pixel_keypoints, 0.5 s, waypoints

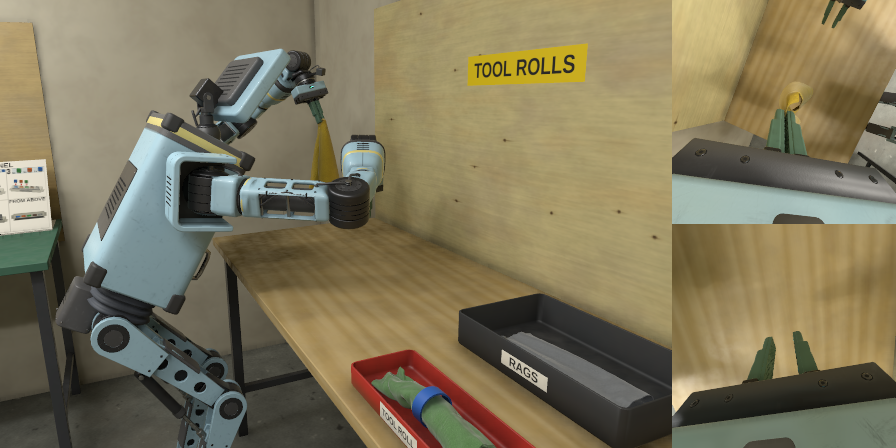R 77 -27 1579, 1 89 46, 89 -22 40, 26. L -53 -353 1810, 36 93 1, -81 32 -48, 2. Base. Camera 501, -2 -97 -24

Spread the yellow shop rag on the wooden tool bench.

R526425500514480508531474509 L470293499483343499485342498 B500500500
